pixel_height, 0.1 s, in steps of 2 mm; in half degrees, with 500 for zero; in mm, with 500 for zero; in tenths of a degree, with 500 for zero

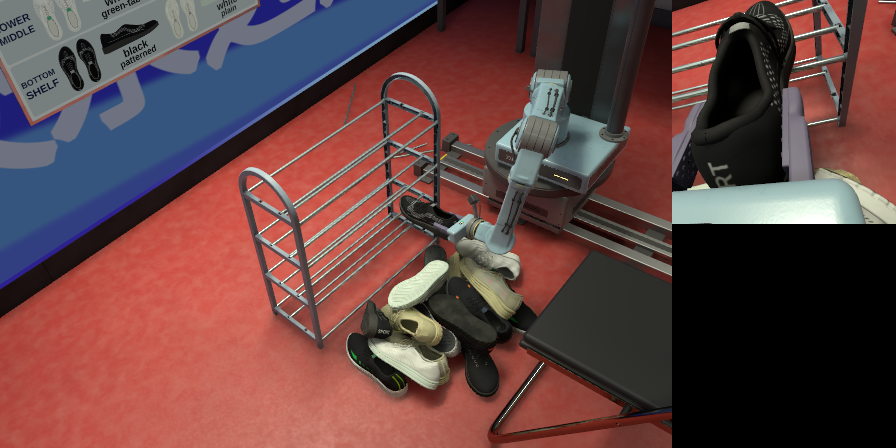R 222 1324 1449, -64 15 75, 76 -1 65, 54. Base. Camera 1593, -7 67 74, 99 10 0

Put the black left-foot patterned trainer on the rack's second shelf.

R440210135500500501492 B500500500
